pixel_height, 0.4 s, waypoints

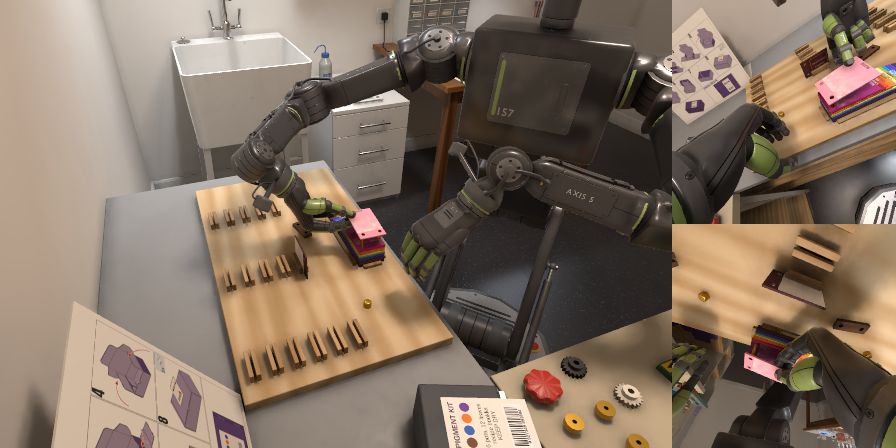R 27 516 732, 99 13 5, -14 99 9, 0, tips 15 41 124, 24 54 125, 7 54 126, -10 43 56, -22 42 51. L 162 529 615, -6 99 13, 91 0 41, 35, tips 15 -22 125, 21 -71 125, 4 -72 126, -12 -73 122, -27 -75 109. Base. Camera 618, 0 59 81, 100 0 0

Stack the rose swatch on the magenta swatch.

R347219095510499505500t501515495i498494497m499493496r500499500l500500500 L422259088500500500501t500500500i500500500m500500499r500500500l500500500 B500500500
